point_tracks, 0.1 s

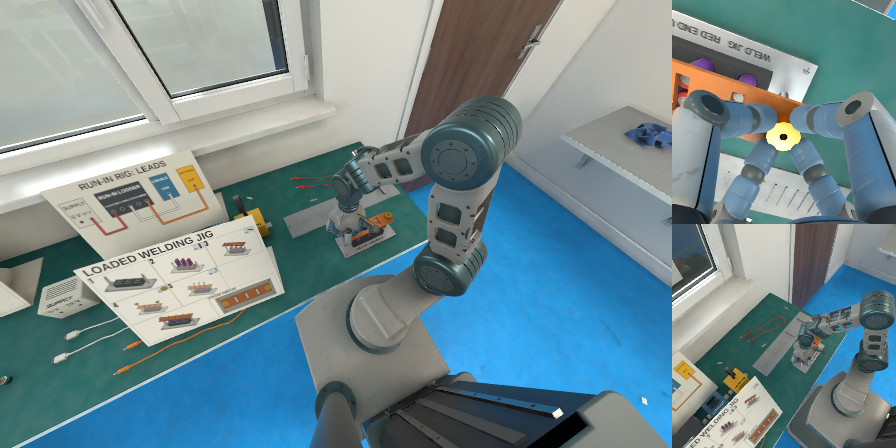R 35 32 774, 0 54 84, -100 3 -2, 23, tips 0 -21 155, 20 0 156, 0 20 156, -21 0 156. Base. Head -23 57. Camera 768, 0 -54 -84
0: (346.8, 212.1, 0.672)
1: (351.3, 231.9, 0.774)
2: (339.0, 232.3, 0.773)
3: (0.000, -0.021, 0.155)
4: (0.020, 0.000, 0.156)
5: (0.000, 0.020, 0.156)
6: (-0.021, 0.000, 0.156)
base: (0.000, 0.000, 0.000)
head: (-0.399, 1.000)

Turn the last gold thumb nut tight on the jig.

0: (346.8, 211.4, 0.673)
1: (348.8, 233.4, 0.770)
2: (341.6, 230.1, 0.777)
3: (0.000, -0.016, 0.153)
4: (0.008, 0.000, 0.151)
5: (0.000, 0.009, 0.150)
6: (-0.009, 0.000, 0.151)
head: (-0.398, 0.999)
